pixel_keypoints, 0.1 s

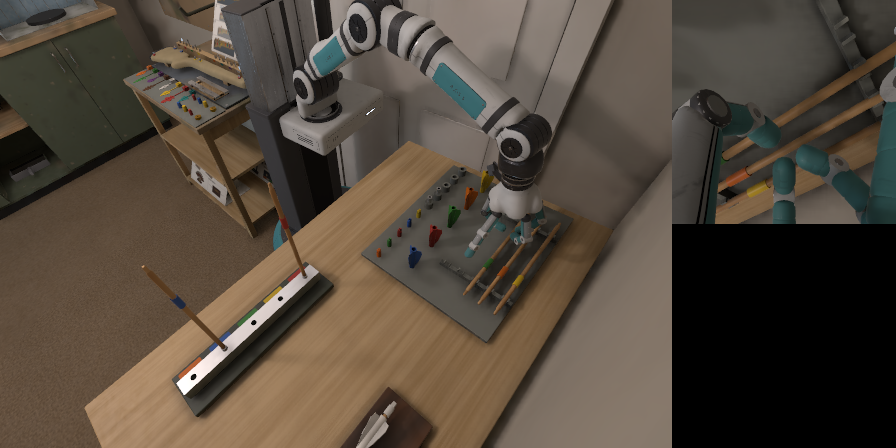R 403 21 792, 24 71 66, 68 37 -63, 19, tips 0 -17 132, 110 -36 131, 10 14 133, -10 14 133, -112 -36 129. Base. Camera 718, -11 -64 -76

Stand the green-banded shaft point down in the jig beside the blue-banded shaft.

R676455503664510499678518505t500500500i503499497m500500500r500500500l500500500 B500500500
